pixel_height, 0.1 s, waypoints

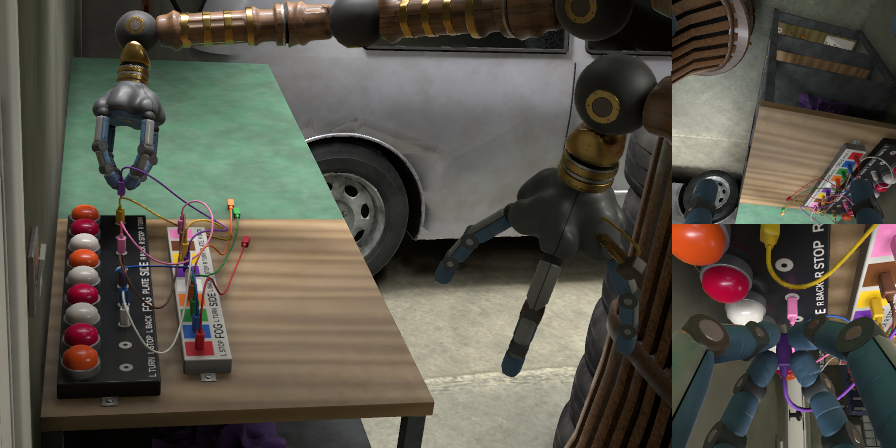R -320 747 1750, 2 82 -57, 72 -41 -56, 18, tips 0 -18 179, 17 0 179, 1 19 180, -19 -1 180. L 287 562 1051, -9 98 19, -35 15 -93, 195, tips 0 110 179, 110 0 179, 0 -110 179, -110 0 179. Base. Camera 885, 4 42 91, 100 -10 0

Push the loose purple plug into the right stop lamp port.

R122177138500500500486t500499500i500499500m492489495r510508495 L533304322499500500500 B500500500
